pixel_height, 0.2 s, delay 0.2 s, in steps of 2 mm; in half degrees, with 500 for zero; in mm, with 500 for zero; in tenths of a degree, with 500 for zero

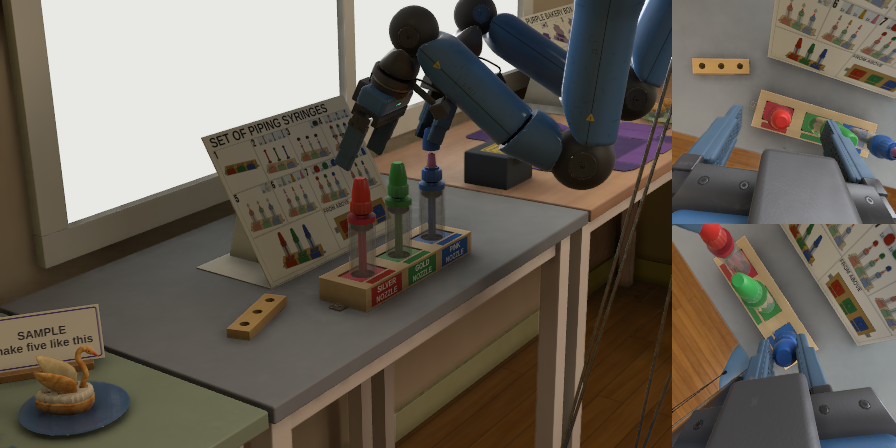R 152 462 1815, -38 90 -21, -48 0 88, 29. L 26 445 1642, -38 90 23, 51 0 86, 94. Base. Camera 1554, -1 33 95, 100 3 0

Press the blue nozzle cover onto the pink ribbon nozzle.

R430135545500500500471 L360151555 B500500500
